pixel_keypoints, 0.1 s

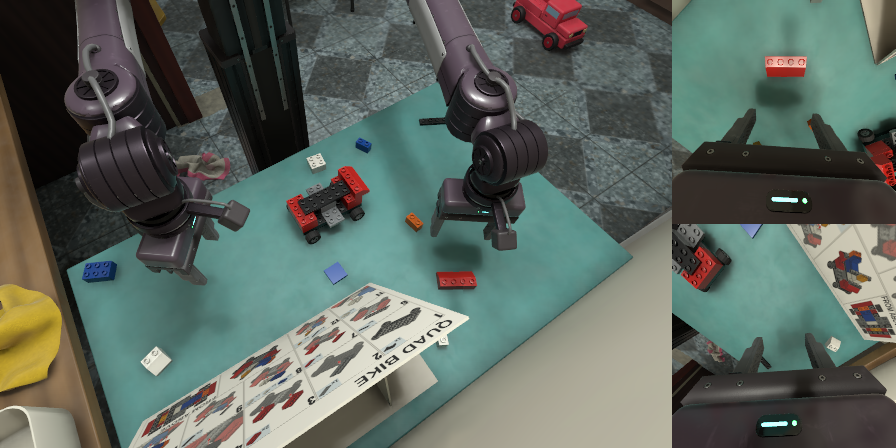R -190 46 536, 2 47 88, -10 88 -47, 60. L 214 11 634, 3 47 88, -100 -6 6, 79. Base. Camera 644, -2 -47 -88

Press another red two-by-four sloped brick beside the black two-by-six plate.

R333485500375511498362583502 L646504489594554488653555492 B500500500
